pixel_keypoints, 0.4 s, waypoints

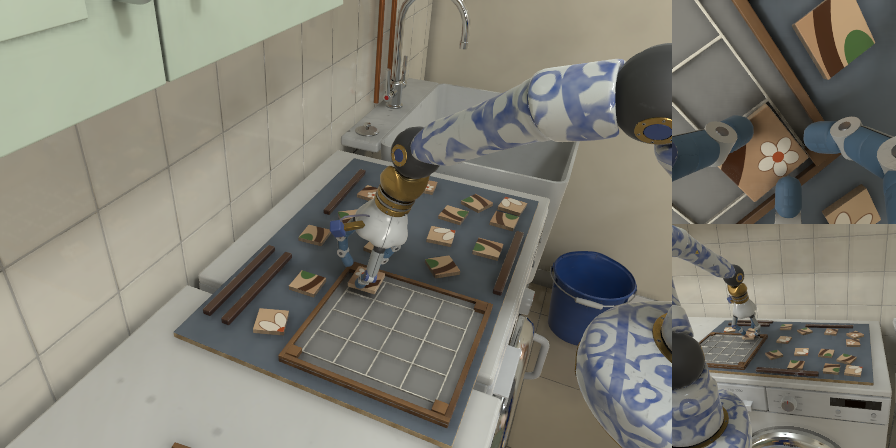R 43 75 957, -29 71 65, 1 -67 74, 39, tips 0 -30 146, 20 11 144, -24 18 146. Base. Camera 651, 2 -83 -55

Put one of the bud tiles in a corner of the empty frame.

R548492502524580508524551497t500505499i500500500m505494498 B500500500
